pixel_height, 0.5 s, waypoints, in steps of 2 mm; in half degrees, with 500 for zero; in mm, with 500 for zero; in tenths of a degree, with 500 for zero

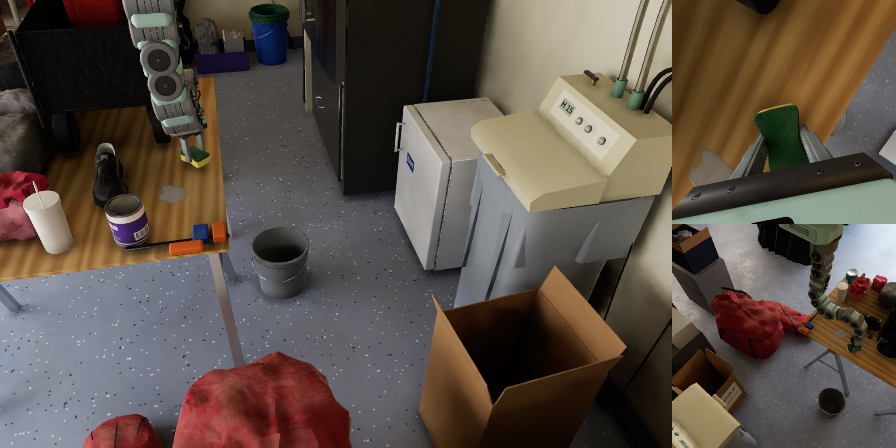R -501 1073 1694, 0 100 1, 62 -1 78, 52. Base. Camera 1826, 0 64 77, 100 -1 0

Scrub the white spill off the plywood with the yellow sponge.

R180167371499453500499 B500500500
